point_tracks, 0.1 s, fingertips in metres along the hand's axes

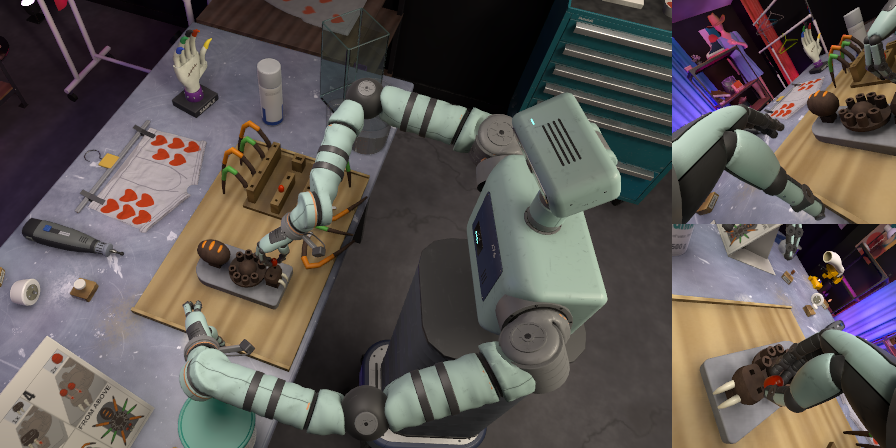R -147 86 1224, -5 55 83, -99 11 -13, 10, tips 13 27 104, 20 49 105, 6 50 105. L -270 212 1100, 2 18 98, 59 79 -16, 81, tips 13 10 103, 18 -89 104, 3 -90 105. Base. Camera 2173, 5 -55 -83
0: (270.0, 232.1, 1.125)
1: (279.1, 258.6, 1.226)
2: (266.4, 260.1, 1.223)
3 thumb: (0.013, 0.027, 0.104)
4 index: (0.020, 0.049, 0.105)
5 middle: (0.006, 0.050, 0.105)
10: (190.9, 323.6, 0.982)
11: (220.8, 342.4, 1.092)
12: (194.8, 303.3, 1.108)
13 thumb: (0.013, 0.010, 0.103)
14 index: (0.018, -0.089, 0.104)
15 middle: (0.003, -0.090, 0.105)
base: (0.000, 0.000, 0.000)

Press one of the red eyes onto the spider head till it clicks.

0: (269.9, 231.9, 1.126)
1: (276.9, 258.6, 1.227)
2: (268.4, 259.6, 1.224)
3 thumb: (0.014, 0.036, 0.101)
4 index: (0.019, 0.045, 0.103)
5 middle: (0.005, 0.045, 0.103)
10: (191.0, 323.6, 0.982)
11: (220.8, 342.3, 1.092)
12: (194.8, 303.2, 1.108)
